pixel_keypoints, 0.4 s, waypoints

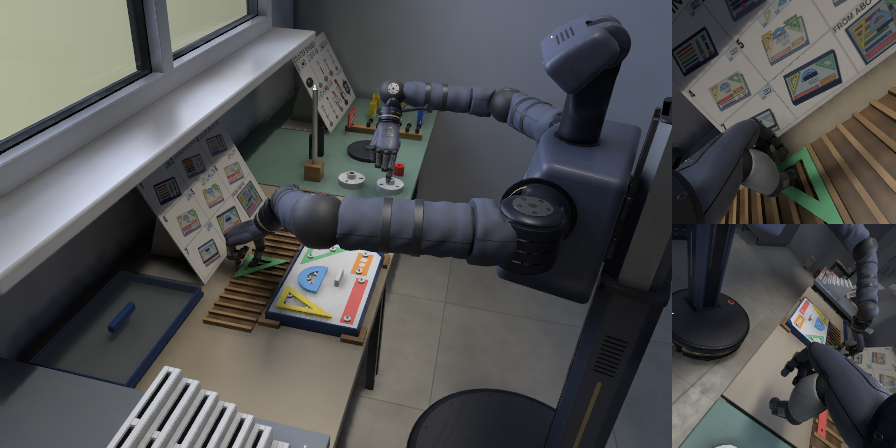R 147 -139 1592, -3 85 52, -16 51 -85, 22, tips 15 21 124, 15 72 126, 6 43 74, -10 40 66, -22 39 60. L -216 89 1375, -7 84 53, 97 19 -17, 12, tips 15 -28 124, 16 -66 125, 6 -43 74, -10 -40 66, -22 -39 59. Base. Camera 816, 3 -85 -52

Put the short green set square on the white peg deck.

R555363500t500500500i500499500m500500500r500501499l500500499 L409492501414556501405553500t500493500i500505501r500500500l501500500 B500500500
